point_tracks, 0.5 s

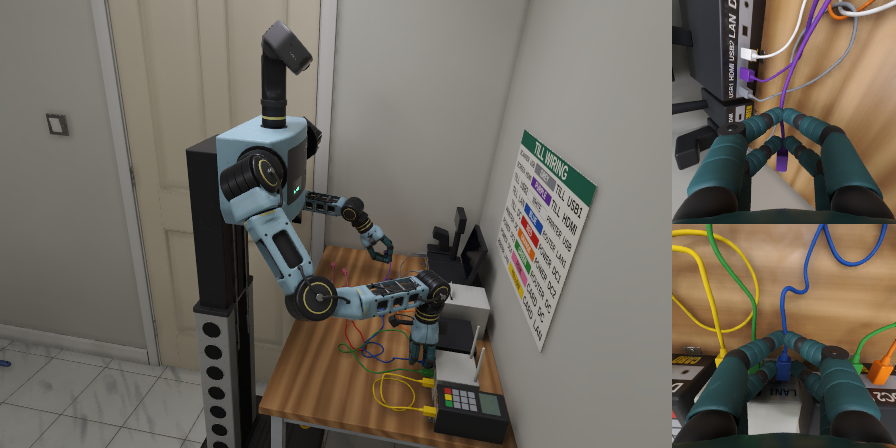R 216 352 1074, -5 91 41, 10 -40 91, 0, tips 19 -4 131, 19 5 131, -19 13 131, -19 -14 130. L 182 120 1483, 57 77 29, -82 54 16, 0, tips 18 4 131, 19 -6 131, -19 -9 131, -19 7 132. Base. Camera 798, 6 -91 -41
0: (424.7, 321.1, 1.025)
1: (418.6, 361.5, 1.065)
2: (418.0, 356.2, 1.083)
3: (0.019, -0.004, 0.131)
4: (0.019, 0.005, 0.131)
5: (-0.019, 0.013, 0.131)
6: (-0.019, -0.014, 0.130)
10: (367.6, 230.8, 1.448)
11: (383.4, 257.9, 1.484)
12: (388.1, 255.0, 1.481)
13: (0.018, 0.004, 0.131)
14: (0.019, -0.006, 0.131)
15: (-0.019, -0.009, 0.131)
16: (-0.019, 0.007, 0.132)
base: (0.000, 0.000, 0.000)

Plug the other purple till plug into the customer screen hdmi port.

0: (427.2, 320.9, 1.024)
1: (421.5, 361.4, 1.064)
2: (420.8, 356.0, 1.082)
3: (0.019, 0.026, 0.110)
4: (0.019, -0.034, 0.098)
5: (-0.019, -0.028, 0.101)
6: (-0.019, 0.026, 0.102)
10: (360.6, 249.0, 1.496)
11: (383.2, 270.9, 1.521)
12: (386.9, 266.9, 1.518)
13: (0.019, -0.023, 0.111)
14: (0.019, 0.034, 0.098)
15: (-0.019, 0.032, 0.098)
16: (-0.019, -0.034, 0.098)
